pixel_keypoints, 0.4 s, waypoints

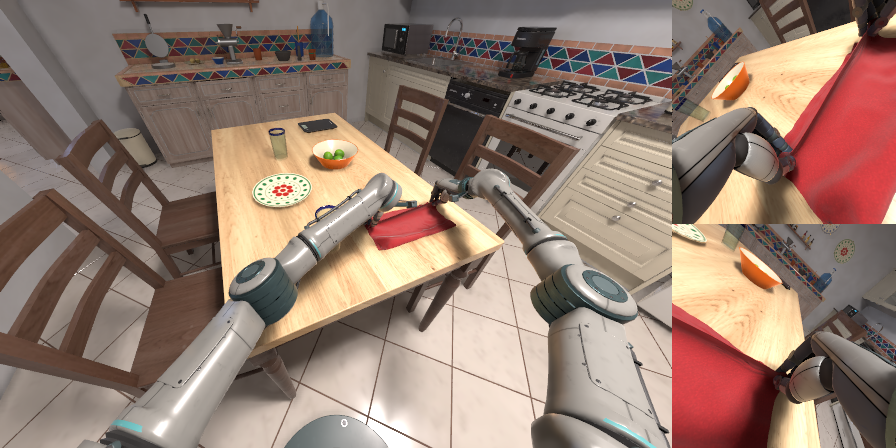R 360 -78 814, -7 57 82, -27 -80 53, 0, tips 17 47 121, 21 60 122, 4 49 124, -13 49 120, -28 51 106. L 124 -7 749, 0 73 68, 2 68 -73, 0, tips 16 -41 122, 20 -53 120, 4 -49 124, -13 -48 120, -28 -50 106. Camera 540, 0 -73 -69

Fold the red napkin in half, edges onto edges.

R611433520596471518593464518t499510495i500496499m500494497r500500500l500499500 L538453521534498520533492519t501487495i500507498m501505497r500499500l500500500
